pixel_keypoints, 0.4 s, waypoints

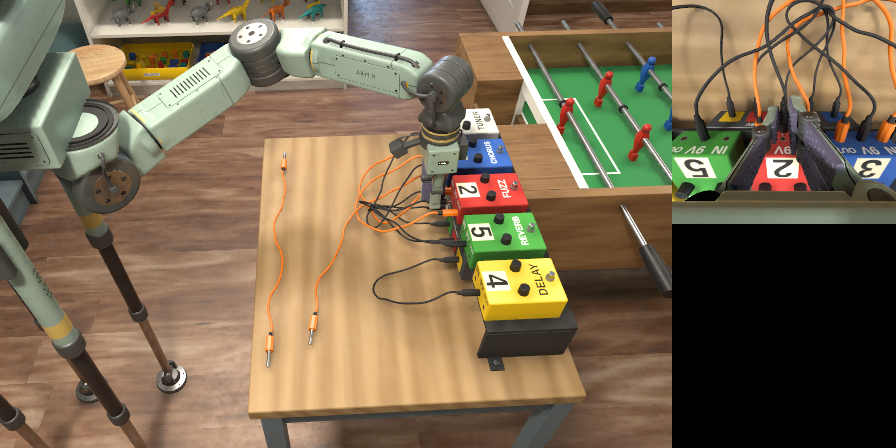R 185 -51 1037, 6 68 73, -5 -73 68, 11. Base. Camera 843, 0 -68 -73

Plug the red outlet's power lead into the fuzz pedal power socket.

R604385500600465504598454497 B500500500
